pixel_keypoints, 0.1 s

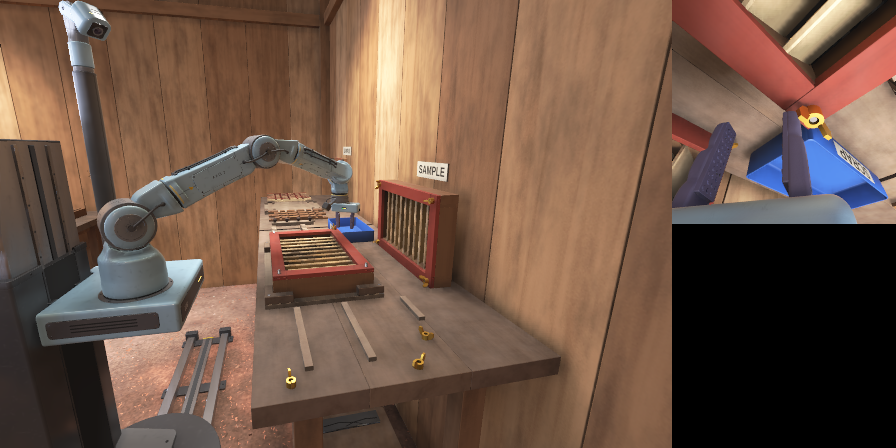R 14 2 1238, 0 97 23, -94 -8 32, 44. Base. Camera 391, 0 -97 -23

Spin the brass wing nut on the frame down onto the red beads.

R499453495506500497491499494 B500500500
